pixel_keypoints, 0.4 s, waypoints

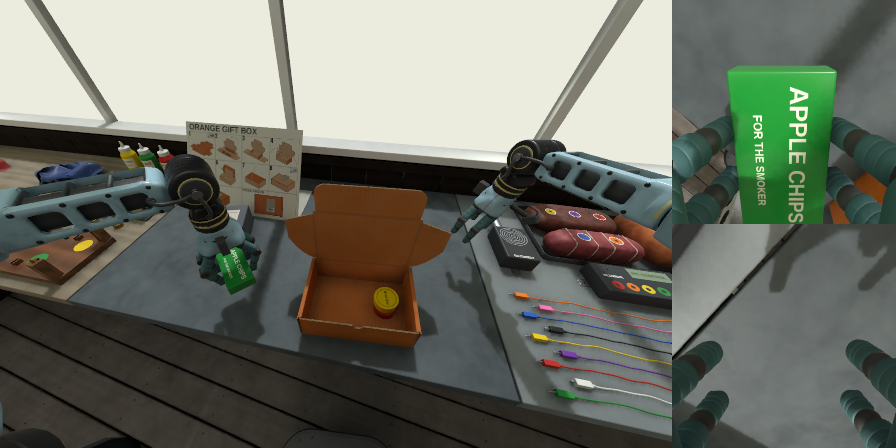R 369 8 611, -11 63 77, -81 39 -43, 76, tips 18 -46 131, 19 46 131, -19 46 131, -19 -46 131. L -224 95 499, -1 73 68, 84 -37 40, 50, tips 18 32 131, 19 -34 131, -19 -34 131, -19 32 131. Base. Head 6 43. Camera 534, 0 -73 -68

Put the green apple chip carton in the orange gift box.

R662455499641494497624512502t500499500i500500500m500500500r500500500 L445512443461558461446587442t500492499i500513498m500513498r500488498
